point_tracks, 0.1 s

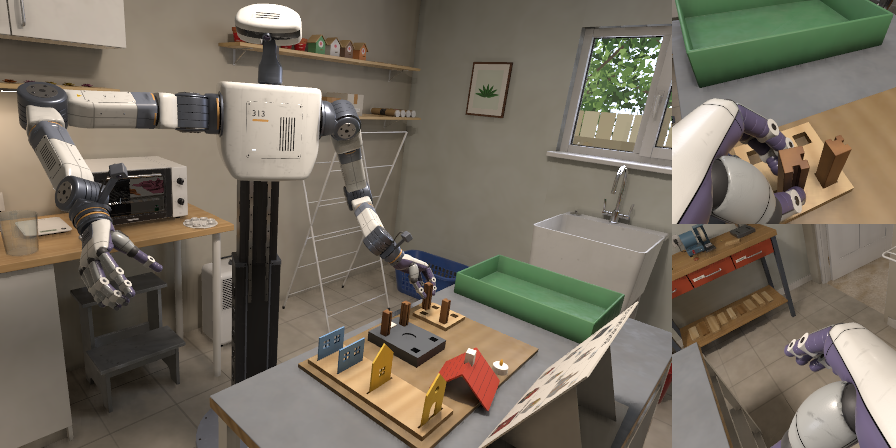R -344 99 789, 72 68 17, -4 29 -96, 96, tips 15 -12 123, 21 106 124, 4 106 125, -13 107 122, -28 104 102. L 280 212 1368, 31 92 -22, -79 12 -61, 16, tips 15 -31 124, 24 -61 125, 6 -63 125, -9 -40 59, -21 -40 53. Base. Camera 1515, 7 -96 -29
0: (86.2, 233.1, 0.769)
1: (155.1, 266.1, 0.845)
2: (125.1, 292.8, 0.734)
3: (0.015, -0.012, 0.123)
4: (0.021, 0.106, 0.124)
5: (0.004, 0.106, 0.125)
6: (-0.013, 0.107, 0.122)
7: (-0.028, 0.104, 0.102)
10: (412.2, 255.4, 1.394)
11: (422.0, 293.3, 1.357)
12: (429.7, 290.8, 1.378)
13: (0.015, -0.031, 0.124)
14: (0.024, -0.061, 0.125)
15: (0.006, -0.063, 0.125)
16: (-0.009, -0.040, 0.059)
17: (-0.021, -0.040, 0.053)
base: (0.000, 0.000, 0.000)

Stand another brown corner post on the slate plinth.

0: (86.5, 233.0, 0.769)
1: (155.4, 266.1, 0.845)
2: (125.4, 292.7, 0.734)
10: (416.5, 256.5, 1.380)
11: (424.3, 294.9, 1.341)
12: (429.9, 293.9, 1.351)
13: (0.016, -0.039, 0.122)
14: (0.023, -0.056, 0.124)
15: (0.006, -0.061, 0.124)
16: (-0.009, -0.041, 0.058)
17: (-0.021, -0.040, 0.052)
